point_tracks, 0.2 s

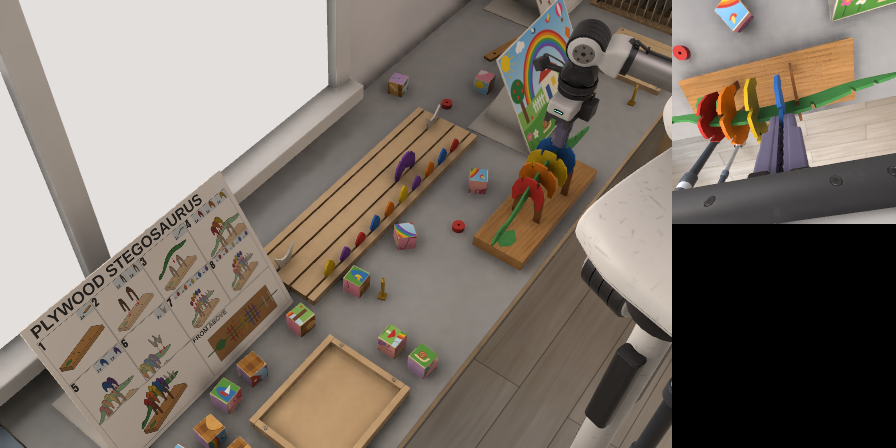R 436 -164 1535, 0 66 75, 62 -58 52, 3. Base. Camera 1232, -1 -66 -75
0: (573.9, 89.5, 1.445)
1: (557.1, 141.4, 1.529)
2: (562.7, 135.2, 1.541)
base: (0.000, 0.000, 0.000)

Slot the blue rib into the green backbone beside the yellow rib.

0: (573.2, 91.3, 1.450)
1: (556.8, 142.6, 1.534)
2: (561.7, 137.1, 1.545)
